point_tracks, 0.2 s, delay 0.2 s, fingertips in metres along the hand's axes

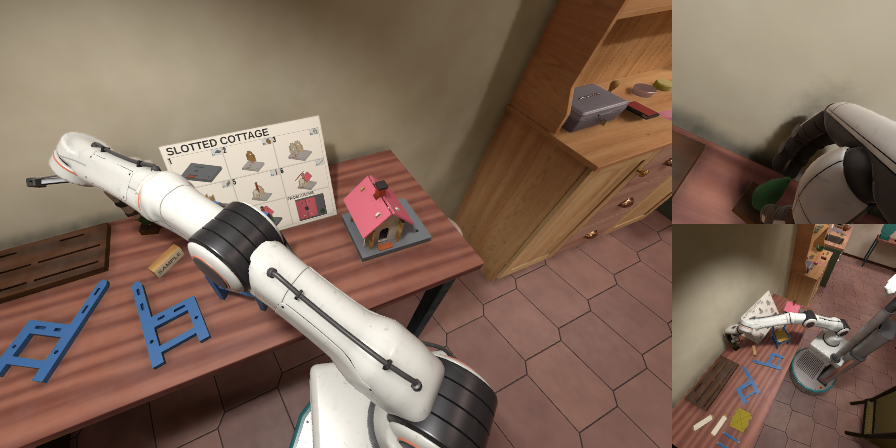R -561 -53 845, -9 65 76, -27 -75 61, 46, tips 21 33 177, 33 100 178, 9 100 178, -14 57 94, -30 56 85. Base. Camera 726, 0 -63 -78
0: (116.3, 170.9, 0.755)
1: (134.4, 212.5, 0.825)
2: (137.6, 196.0, 0.865)
3 thumb: (0.021, 0.033, 0.177)
4 index: (0.033, 0.100, 0.178)
5 middle: (0.009, 0.100, 0.178)
6 ring: (-0.014, 0.057, 0.094)
7 little: (-0.030, 0.056, 0.085)
base: (0.000, 0.000, 0.000)

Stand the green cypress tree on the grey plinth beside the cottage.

0: (120.5, 177.5, 0.771)
1: (137.9, 217.7, 0.842)
2: (140.8, 201.2, 0.882)
7 little: (-0.030, 0.056, 0.084)
